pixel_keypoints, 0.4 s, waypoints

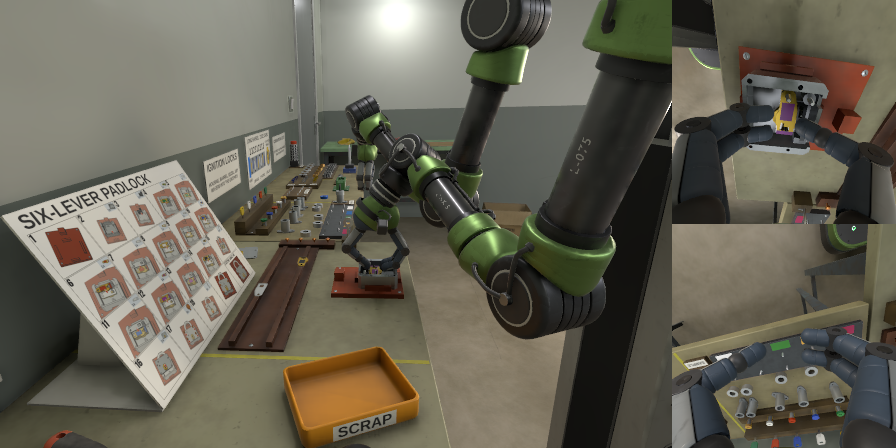R 94 -103 1194, 2 95 30, -25 30 -92, 34, tips 0 -26 130, 12 25 131, -12 25 131. L 82 92 820, 2 95 30, -100 1 5, 21, tips 0 20 129, 12 -18 131, -12 -18 131. Base. Camera 372, -2 -95 -30

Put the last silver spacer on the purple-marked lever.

R530387500532445497529450504t500500501i500500500m500500500 L463476461450562463473565462t500499500i500501500m500500500 B500500500
